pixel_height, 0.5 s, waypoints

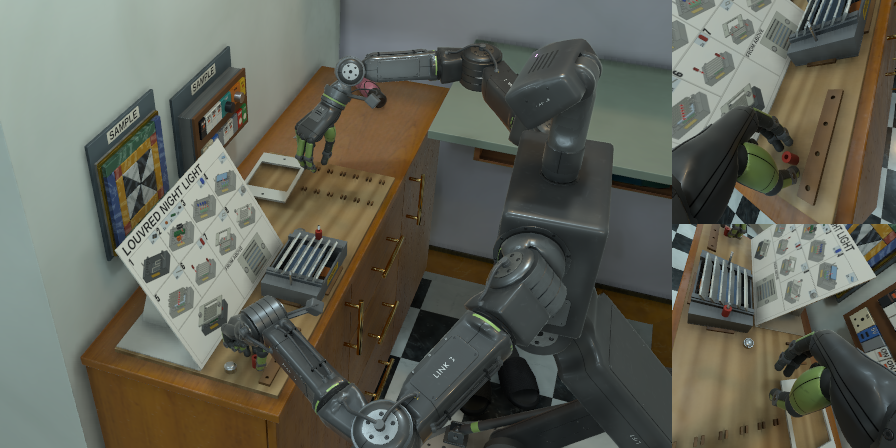R -26 1038 1598, 0 100 0, -76 0 -65, 23, tips 15 28 125, 24 66 125, 6 66 126, -10 40 66, -21 39 59. L -135 1146 1088, 0 100 0, 43 0 -90, 27, tips 15 -26 124, 24 -68 125, 6 -68 125, -10 -40 66, -21 -40 59. Base. Camera 1181, 1 61 80, 100 -2 0

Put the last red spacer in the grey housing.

R317162143t500500500i500501500m500500500r500500499l500501500 L254356036500500500485t500492500i500509500m500508500r500500500l500500500 B500500500
